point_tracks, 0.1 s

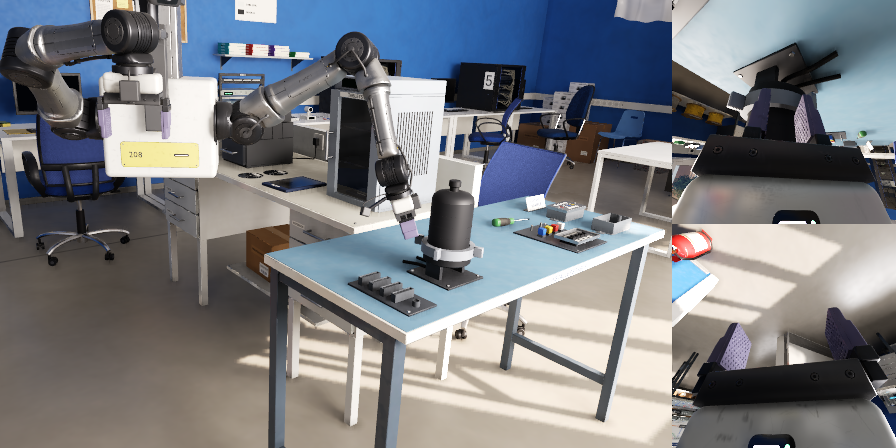R -371 -173 1017, -5 95 30, 99 0 17, 94. L 198 19 1477, 30 91 29, -1 -30 95, 32. Base. Camera 575, 5 -95 -30
0: (131.4, 62.7, 0.981)
1: (103.0, 129.1, 1.008)
2: (167.3, 130.7, 1.027)
10: (396.4, 188.8, 1.442)
11: (407.2, 227.0, 1.502)
12: (409.9, 233.1, 1.452)
base: (0.000, 0.000, 0.000)

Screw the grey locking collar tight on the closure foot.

0: (131.2, 62.8, 0.981)
1: (102.8, 129.3, 1.007)
2: (167.1, 130.8, 1.027)
10: (405.4, 195.1, 1.382)
11: (409.7, 232.6, 1.456)
12: (420.9, 238.8, 1.411)
